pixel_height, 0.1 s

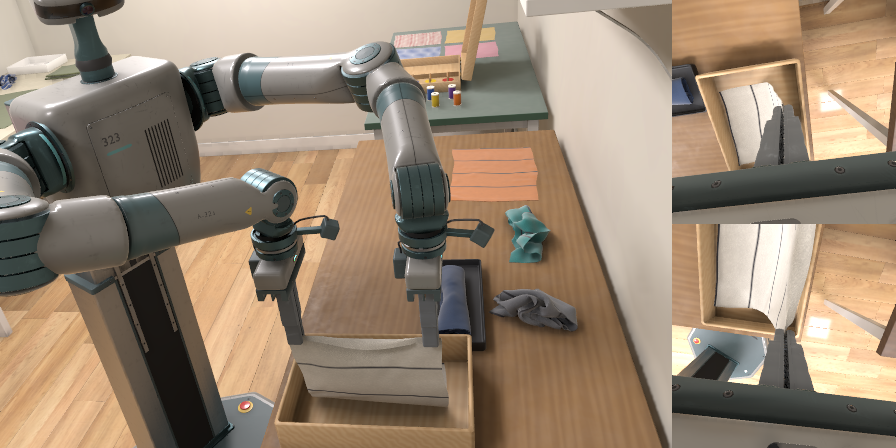R -153 663 804, 0 100 0, -16 0 -99, 3. L 63 664 766, 0 100 0, -17 0 -99, 2. Base. Camera 895, -7 50 86, 99 13 0

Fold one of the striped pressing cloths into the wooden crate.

R295332232500500500498 L430334231500500500498 B500500500
